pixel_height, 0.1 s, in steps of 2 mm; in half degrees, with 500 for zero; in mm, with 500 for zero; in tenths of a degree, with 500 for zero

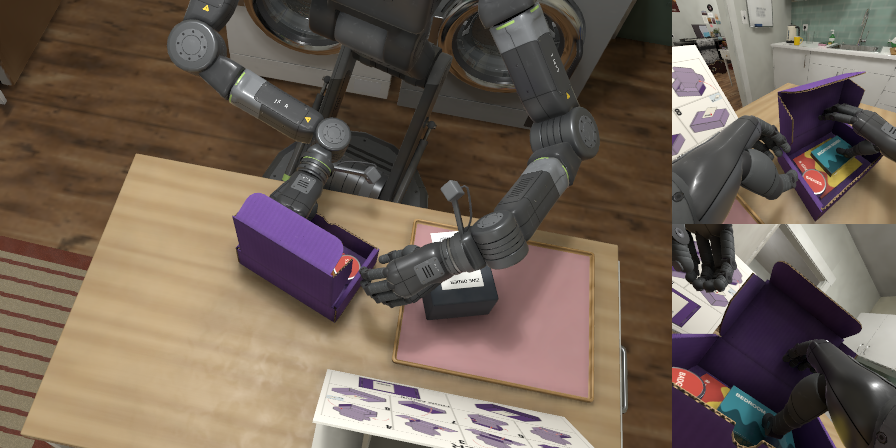R -37 1096 551, -31 69 -65, -30 -72 -62, 82, tips 16 1 123, 21 98 125, 5 97 125, -12 98 122, -28 98 106. L 120 1033 489, -47 79 39, 73 10 68, 28, tips 15 -27 124, 21 -68 125, 4 -70 125, -12 -70 121, -27 -72 109. Base. Camera 1988, 4 87 48, 100 -5 0

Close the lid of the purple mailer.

R285249443500500500514t501485497i500500500m500500500r500501500l500500500 L377254476488512494498t500501500i500500500m500501500r500500500l500500500 B500500500
